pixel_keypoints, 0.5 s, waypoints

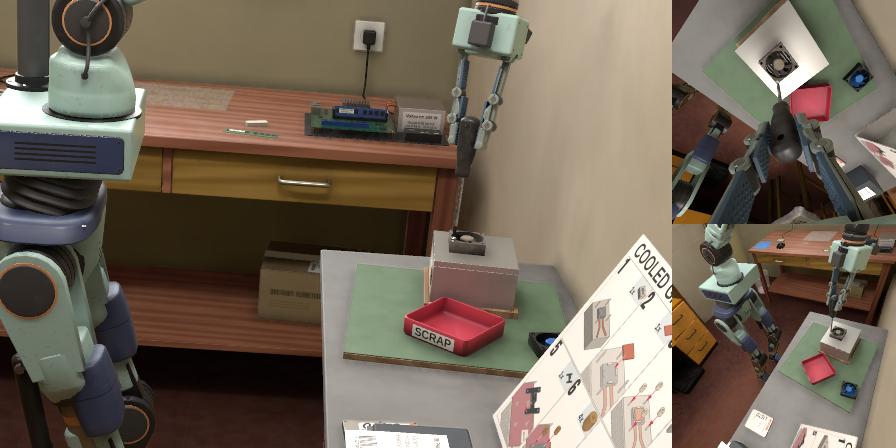R 203 -138 1699, -20 97 11, 88 22 -42, 30. Base. Camera 708, 8 -94 -34

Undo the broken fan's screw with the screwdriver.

R662256488631365498635370499 B500500500
